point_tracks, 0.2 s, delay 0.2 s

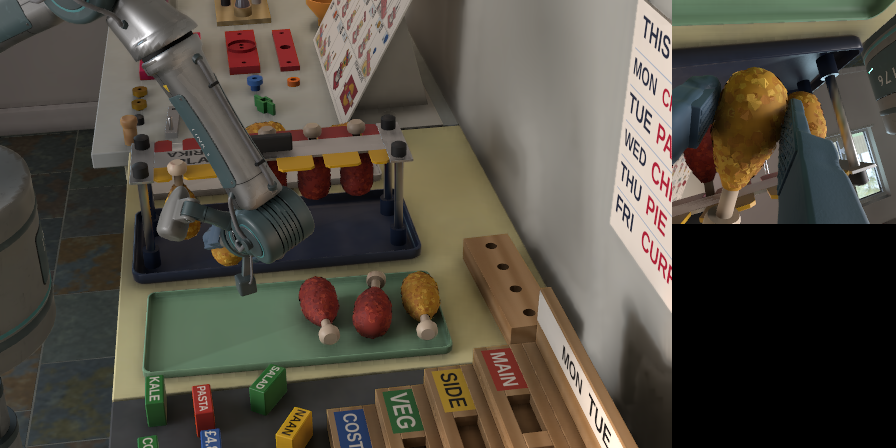R -176 22 1563, -40 9 91, -89 -28 -37, 50. Camera 912, -2 -86 -52
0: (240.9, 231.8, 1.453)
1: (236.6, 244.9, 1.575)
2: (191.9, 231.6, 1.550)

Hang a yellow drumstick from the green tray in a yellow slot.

0: (245.2, 232.9, 1.480)
1: (235.1, 226.3, 1.601)
2: (195.1, 236.8, 1.573)
